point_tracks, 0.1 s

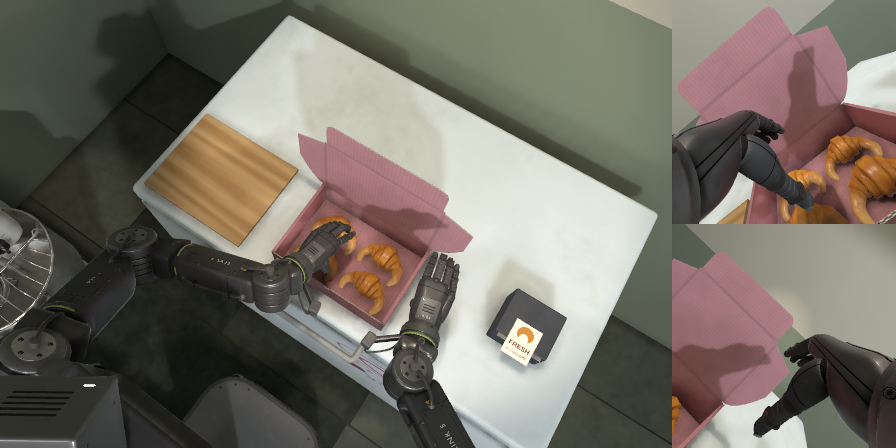R 170 105 952, 24 -22 95, 29 -91 -29, 81, tips 13 -10 103, 18 89 104, 3 90 105, -11 90 102, -24 88 86. L 4 58 1094, 33 8 94, -55 82 13, 81, tips 13 9 104, 18 -88 105, 3 -87 105, -11 -88 102, -23 -85 87. Base. Camera 1183, 0 -37 -93
0: (422.3, 304.6, 0.839)
1: (418.4, 304.1, 0.967)
2: (436.8, 255.7, 0.938)
3: (0.013, -0.010, 0.103)
4: (0.018, 0.089, 0.104)
5: (0.003, 0.090, 0.105)
6: (-0.011, 0.090, 0.102)
7: (-0.024, 0.088, 0.086)
10: (316.0, 248.5, 0.981)
11: (323.7, 269.7, 1.100)
12: (350.1, 230.7, 1.088)
13: (0.013, 0.009, 0.104)
14: (0.018, -0.088, 0.105)
15: (0.003, -0.087, 0.105)
16: (-0.011, -0.088, 0.102)
17: (-0.023, -0.085, 0.087)
base: (0.000, 0.000, 0.000)

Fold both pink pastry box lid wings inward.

0: (398.9, 278.4, 0.834)
1: (403.0, 274.2, 0.961)
2: (423.4, 227.7, 0.920)
10: (285.5, 232.1, 0.984)
11: (300.6, 255.6, 1.102)
12: (322.2, 213.8, 1.090)
14: (0.018, -0.087, 0.105)
17: (-0.023, -0.086, 0.087)
